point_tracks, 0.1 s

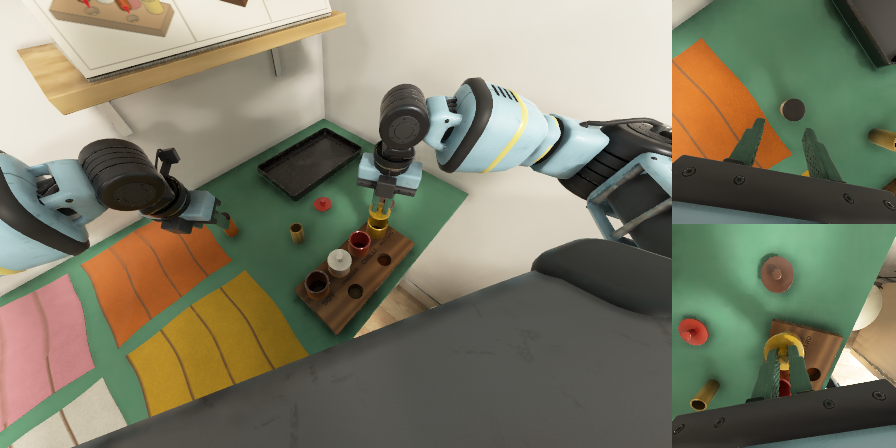R 100 -38 504, 0 59 81, 96 23 -17, 13. L -274 -1 493, 2 30 95, 100 4 -3, 49. Base. Head -19 54. Camera 481, 0 -58 -81
0: (390.2, 163.5, 0.407)
1: (372.4, 204.6, 0.507)
2: (386.8, 207.8, 0.502)
10: (171.5, 201.0, 0.379)
11: (225.8, 223.0, 0.492)
12: (195.1, 221.9, 0.494)
base: (0.000, 0.000, 0.000)
head: (-0.330, 0.948)

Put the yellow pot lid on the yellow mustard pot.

0: (389.6, 170.4, 0.403)
1: (372.9, 210.7, 0.503)
2: (385.2, 213.5, 0.498)
10: (171.5, 201.1, 0.378)
11: (225.7, 223.0, 0.492)
12: (195.1, 221.9, 0.494)
